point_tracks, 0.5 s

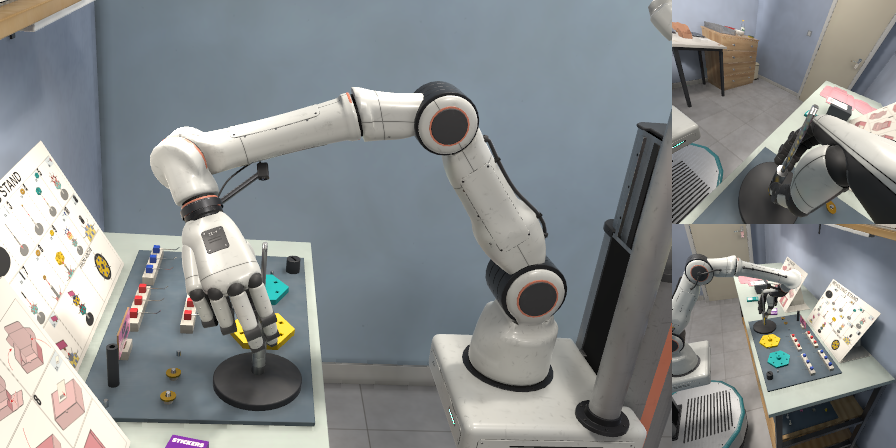R -121 165 1129, 22 86 45, 29 38 -87, 30, tips 21 41 176, 34 92 178, 9 92 178, -14 57 94, -31 56 85. Base. Camera 721, 9 -91 -40
0: (236.1, 264.3, 1.074)
1: (254.8, 320.2, 1.150)
2: (261.2, 336.5, 1.107)
3: (0.021, 0.041, 0.176)
4: (0.034, 0.092, 0.178)
5: (0.009, 0.092, 0.178)
6: (-0.014, 0.057, 0.094)
7: (-0.031, 0.056, 0.085)
base: (0.000, 0.000, 0.000)

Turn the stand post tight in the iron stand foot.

0: (237.0, 269.0, 1.064)
1: (250.9, 321.6, 1.147)
2: (265.7, 336.5, 1.109)
6: (-0.015, 0.057, 0.094)
7: (-0.030, 0.056, 0.085)
